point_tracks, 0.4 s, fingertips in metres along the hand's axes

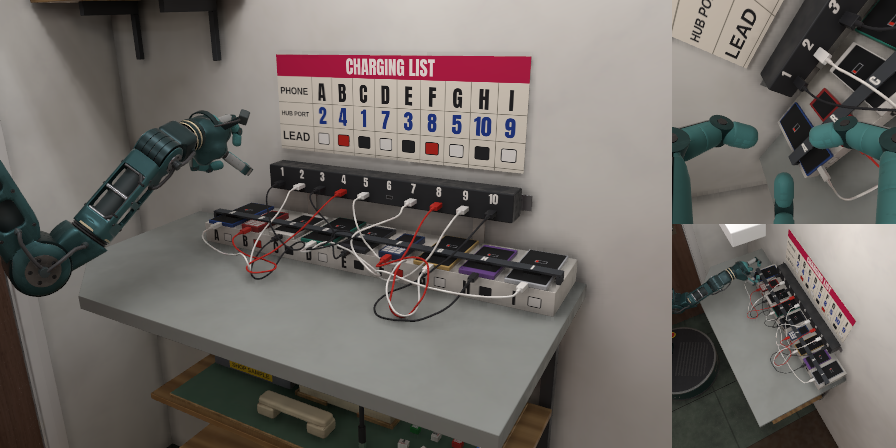R -209 -134 1279, 35 25 90, -19 96 -19, 50, tips 0 -34 138, 28 16 138, -29 17 138. Base. Camera 491, -3 -94 -33
0: (202.5, 136.7, 1.171)
1: (237.9, 142.5, 1.286)
2: (230.5, 174.3, 1.273)
3 thumb: (0.000, -0.034, 0.138)
4 index: (0.028, 0.016, 0.138)
5 middle: (-0.029, 0.017, 0.138)
base: (0.000, 0.000, 0.000)

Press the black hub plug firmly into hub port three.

0: (148.8, 134.1, 1.180)
1: (182.7, 139.8, 1.300)
2: (176.1, 171.2, 1.286)
3 thumb: (0.000, -0.033, 0.138)
4 index: (0.028, 0.017, 0.138)
